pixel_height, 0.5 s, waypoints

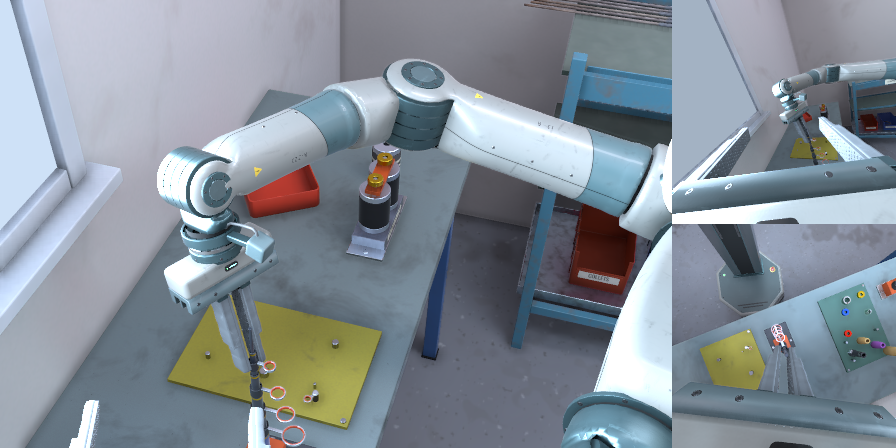R -113 859 694, 17 97 -19, -75 0 -67, 12. L -139 617 425, -10 17 98, 98 17 7, 128. Base. Camera 1097, 0 67 74, 100 0 0

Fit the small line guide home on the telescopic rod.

R249367213499500500488 L174422481500500500500 B500500500
